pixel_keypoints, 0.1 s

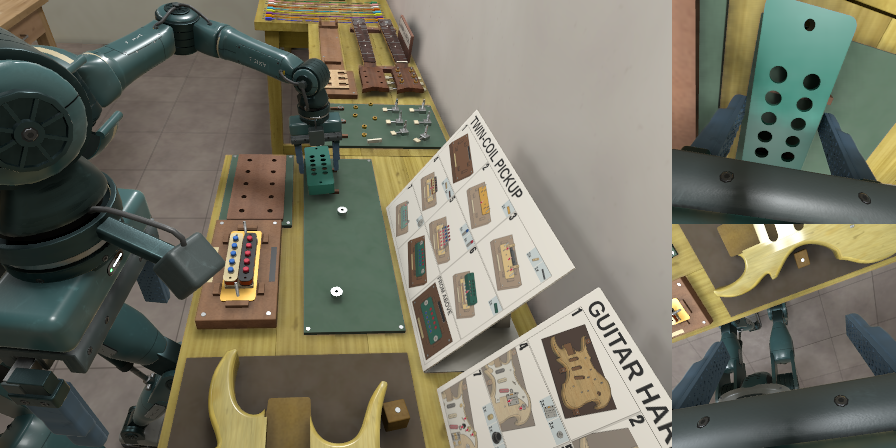R -163 99 334, -5 73 68, -7 68 -73, 110. L -40 -135 1002, 5 77 64, 99 -10 4, 69. Base. Camera 1471, 5 -73 -68

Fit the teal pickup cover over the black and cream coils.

R233527500 L478341500498410500466414500 B500500500
